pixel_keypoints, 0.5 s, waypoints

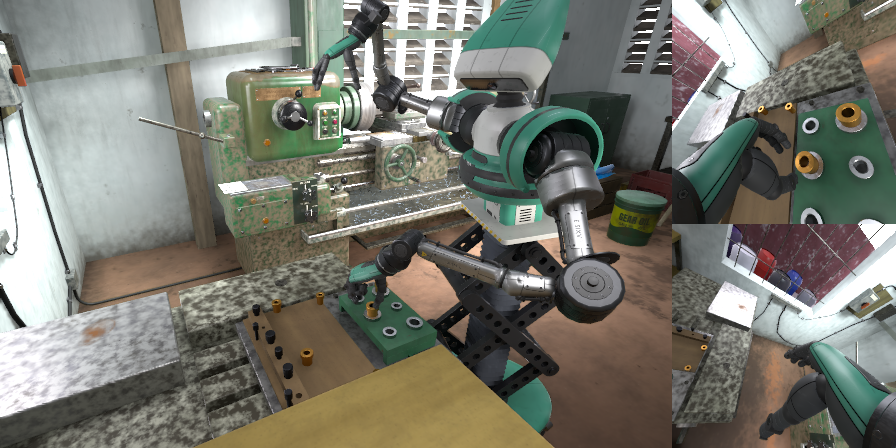R 5 -397 1103, 0 91 41, -99 5 -9, 96, tips 15 -12 123, 21 106 124, 4 106 125, -13 107 122, -28 104 102. L 78 192 967, 1 91 42, 83 23 -51, 37, tips 14 -21 124, 24 -72 125, 7 -74 126, -10 -41 60, -22 -40 54. Base. Camera 683, -1 -91 -42

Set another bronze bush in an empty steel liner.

R501224500 L474606413488678415464664418t500500500m500500500r500501506l500501505 B500500500
